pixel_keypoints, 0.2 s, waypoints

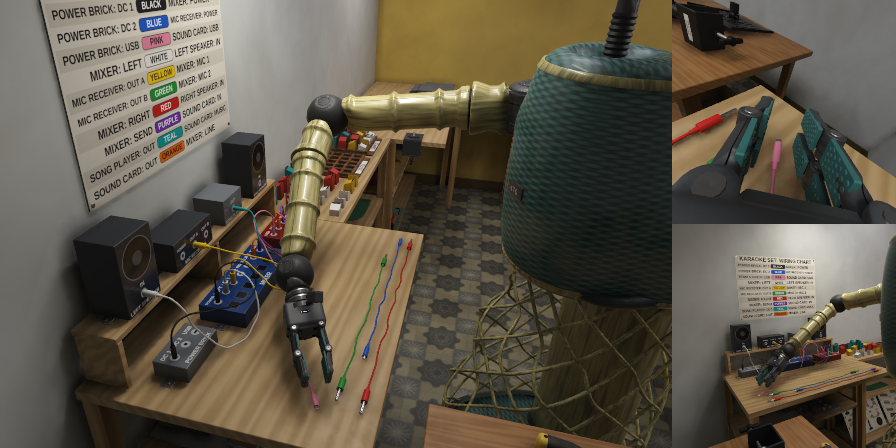R -39 284 958, 23 75 -62, -97 11 -23, 34. Base. Camera 762, 2 -89 -46

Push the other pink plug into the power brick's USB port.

R465644504486721502467727506 B500500500
